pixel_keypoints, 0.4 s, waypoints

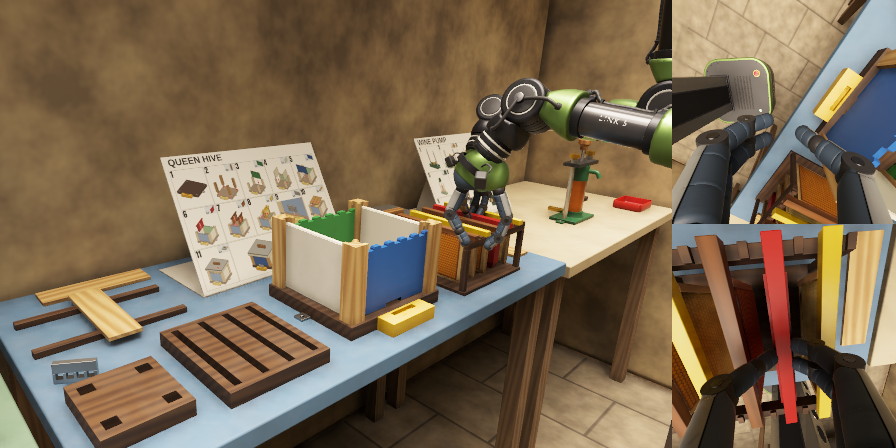R 325 -27 1225, 2 94 35, 73 -25 63, 11, tips 0 -14 145, 12 14 146, -12 14 146. L 247 25 889, 1 97 23, -93 -8 36, 24, tips 0 21 145, 12 -20 147, -12 -20 147. Base. Camera 455, 3 -96 -29

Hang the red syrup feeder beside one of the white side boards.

R638392494632467497637464491t500514494i500488495m500488495 L643418500626519501655522499t500500500i500499500m500499500 B500500500
